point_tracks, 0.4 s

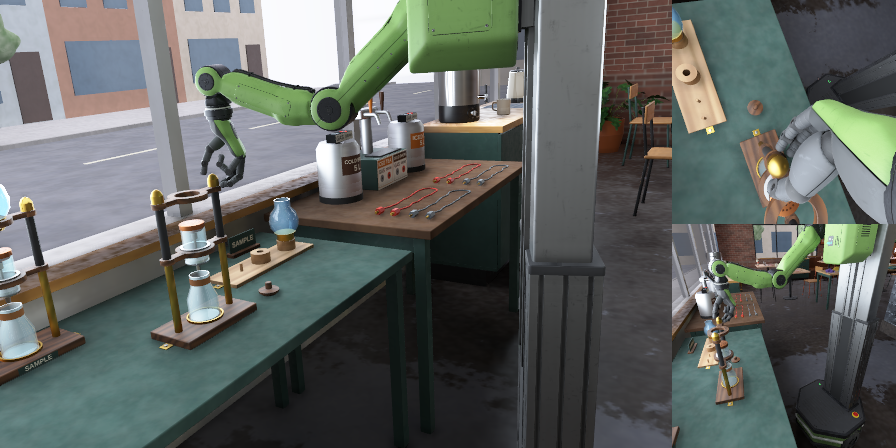R -288 -115 1356, -53 82 22, 84 49 22, 37, tips 15 22 124, 24 73 126, 6 74 126, -10 41 66. Base. Camera 595, -7 -96 -28
0: (238.6, 131.3, 1.329)
1: (202.9, 168.4, 1.350)
2: (224.3, 180.5, 1.362)
3: (0.015, 0.022, 0.124)
4: (0.024, 0.073, 0.126)
5: (0.006, 0.074, 0.126)
6: (-0.010, 0.041, 0.066)
base: (0.000, 0.000, 0.000)

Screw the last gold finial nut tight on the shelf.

0: (232.2, 128.0, 1.371)
1: (203.6, 169.2, 1.339)
2: (221.9, 178.3, 1.378)
4: (0.024, 0.072, 0.126)
5: (0.007, 0.072, 0.126)
